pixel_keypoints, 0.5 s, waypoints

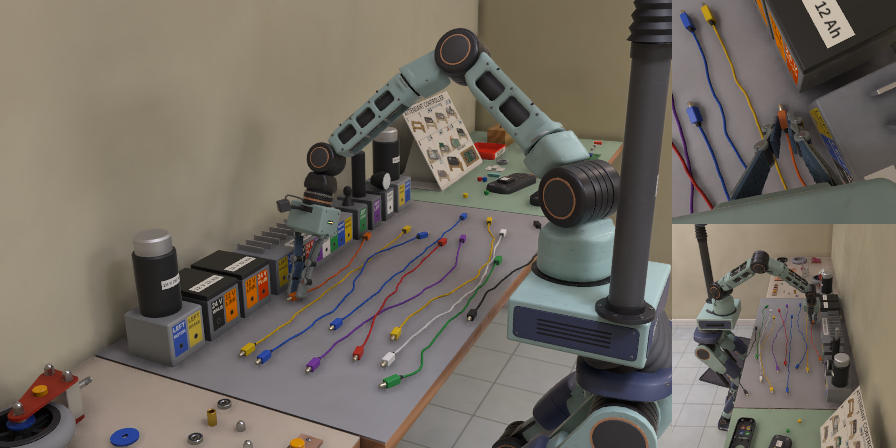R -81 136 1563, -22 98 4, -76 -19 62, 12. Base. Camera 661, -3 -94 -33

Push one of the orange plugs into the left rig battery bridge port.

R476492482465576487460571483 B500500500
